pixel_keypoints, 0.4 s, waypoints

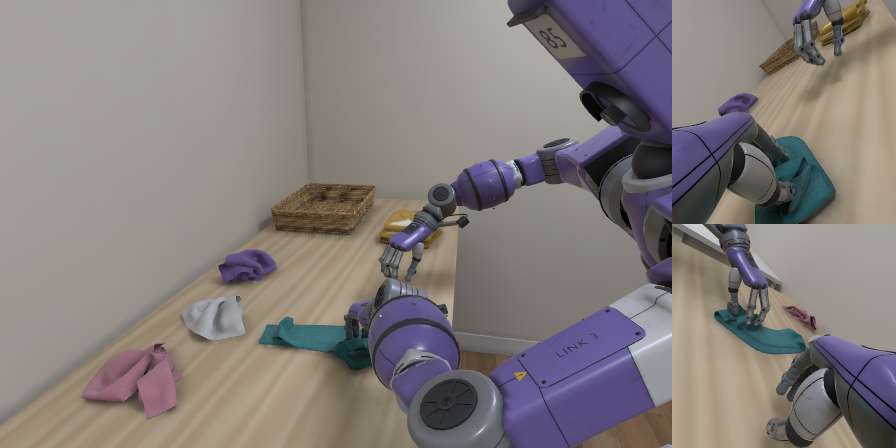R 162 131 1100, -15 97 19, -83 -2 -55, 28, tips 15 25 124, 21 68 125, 4 69 125, -12 69 122. L 68 242 892, -6 86 50, 36 48 -80, 32, tips 14 -40 124, 20 -82 129, 5 -92 128, -12 -91 125. Base. Camera 1333, -3 -95 -30

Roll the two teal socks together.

R573508500t500500500i500500500m500500500r500500500 L537605510536689508524659513t500500500i500492500m499492498r499491498 B500500500
